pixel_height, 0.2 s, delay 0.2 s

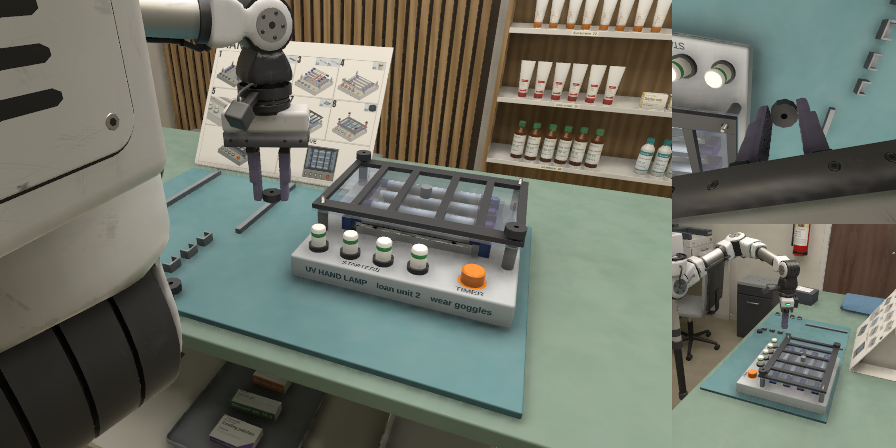R -91 274 601, 0 100 0, -100 0 0, 27. Base. Camera 394, 0 48 88, 100 -1 0

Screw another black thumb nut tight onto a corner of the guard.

R296175140500415500494 B500500500
